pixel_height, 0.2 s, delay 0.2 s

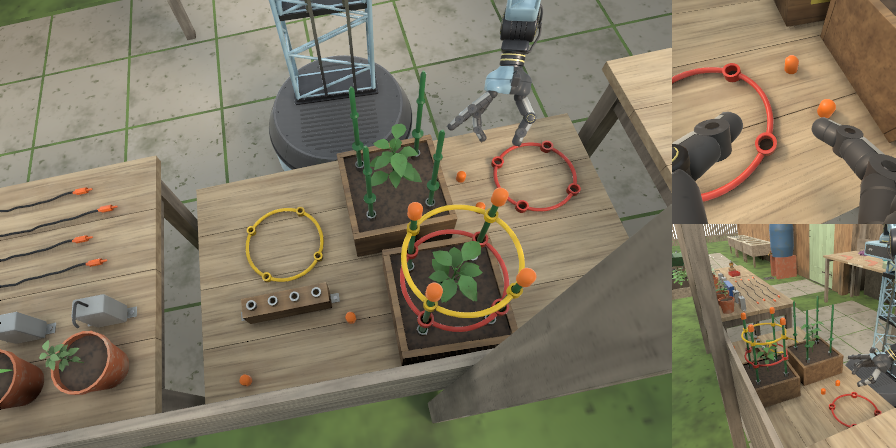R 322 1046 725, -17 62 -76, -98 -1 21, 66, tips 0 -52 176, 30 125 157, 0 37 178, -30 122 159. Base. Camera 1158, -10 90 42, 99 11 0

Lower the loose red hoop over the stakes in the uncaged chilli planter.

R503141082510500497479t500514500i500500500m500492499r500502498 B500500500
